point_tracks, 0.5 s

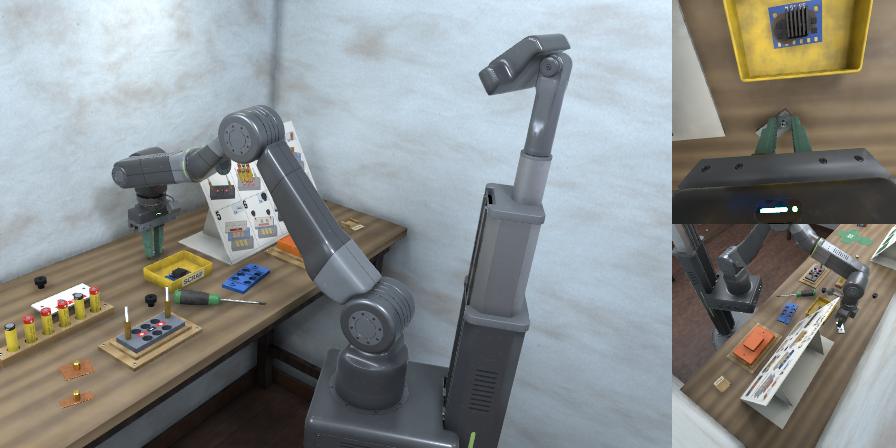R -456 64 1569, -8 91 41, -56 30 -77, 20. Base. Camera 1587, 8 -91 -41
0: (150.8, 204.4, 1.519)
1: (158.8, 246.0, 1.584)
2: (146.3, 251.2, 1.554)
base: (0.000, 0.000, 0.000)

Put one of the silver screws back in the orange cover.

0: (151.1, 203.9, 1.519)
1: (155.8, 246.8, 1.576)
2: (149.5, 249.4, 1.561)
